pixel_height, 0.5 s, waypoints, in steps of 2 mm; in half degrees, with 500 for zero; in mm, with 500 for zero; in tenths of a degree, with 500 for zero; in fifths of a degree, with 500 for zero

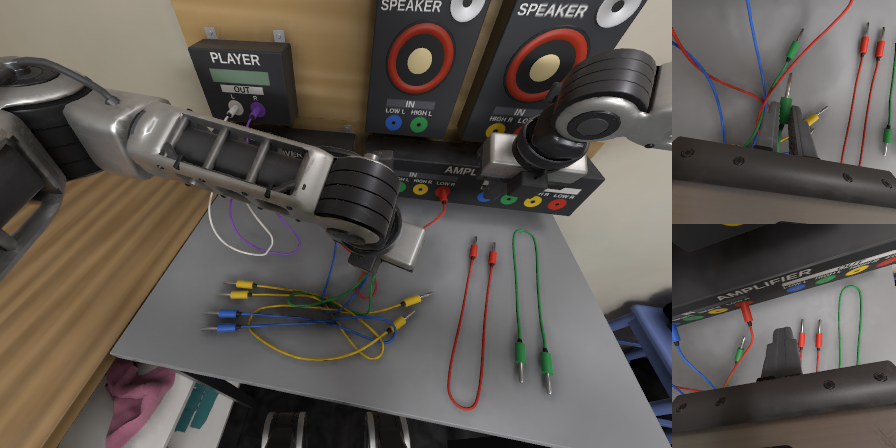R 263 296 330, 9 91 40, 98 0 -22, 0. L 75 341 238, 27 89 37, 87 -7 -49, 12. Base. Head 0 49. Camera 1243, 0 75 66, 100 0 0

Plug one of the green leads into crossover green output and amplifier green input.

R408212448505553496501 L281209478490462490488 B500500500
